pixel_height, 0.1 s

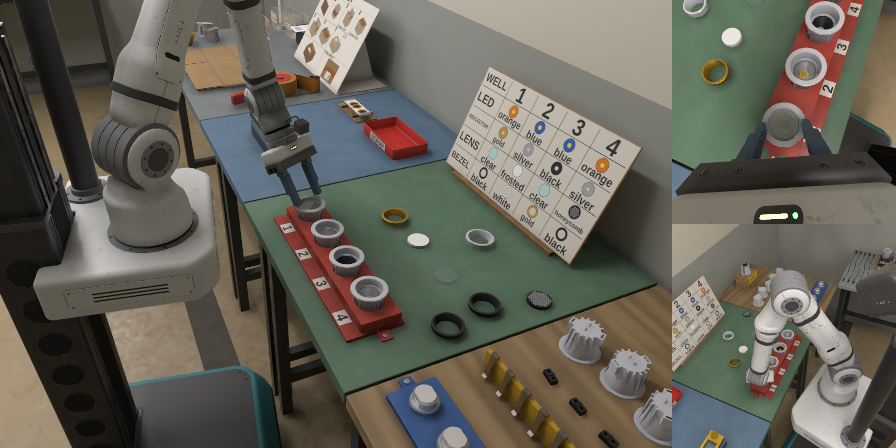R -61 649 1024, 38 86 -33, -67 1 -75, 51. Base. Camera 727, 0 58 82, 100 -1 0

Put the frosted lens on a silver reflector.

R306193079500500500506
